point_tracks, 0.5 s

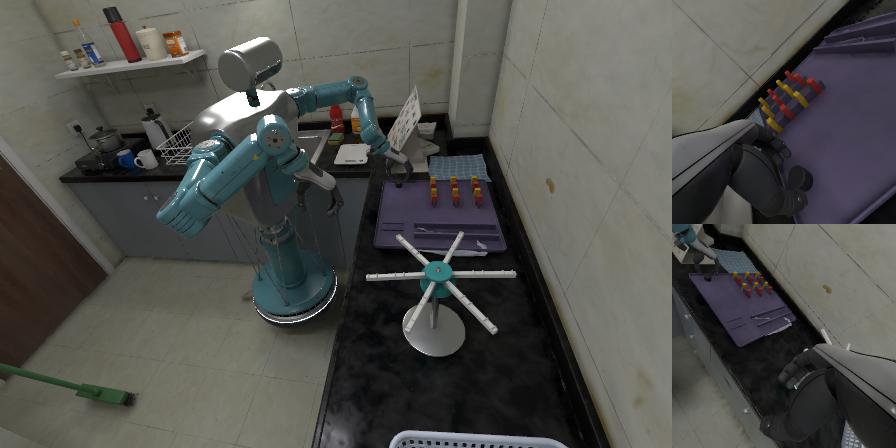R -48 -39 784, -12 75 65, 99 6 12, 52, tips 15 14 124, 21 80 125, 4 80 125. L 269 -199 1331, 14 77 62, -97 -1 24, 48, tips 15 -15 124, 24 -78 126, 6 -78 125. Base. Camera 766, -14 -77 -62
0: (320.2, 166.1, 0.707)
1: (301.6, 206.7, 0.780)
2: (330.0, 208.5, 0.789)
3: (0.015, 0.014, 0.124)
4: (0.021, 0.080, 0.125)
5: (0.004, 0.080, 0.125)
10: (397.1, 150.8, 1.257)
11: (389.6, 176.7, 1.339)
12: (405.8, 176.3, 1.323)
13: (0.015, -0.015, 0.124)
14: (0.024, -0.078, 0.126)
15: (0.006, -0.078, 0.125)
base: (0.000, 0.000, 0.000)

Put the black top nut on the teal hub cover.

0: (320.3, 166.2, 0.707)
1: (301.6, 206.7, 0.780)
2: (330.1, 208.5, 0.789)
10: (397.4, 155.6, 1.271)
11: (390.6, 181.0, 1.352)
12: (405.2, 180.7, 1.337)
13: (0.015, -0.019, 0.124)
14: (0.024, -0.074, 0.126)
15: (0.006, -0.074, 0.125)
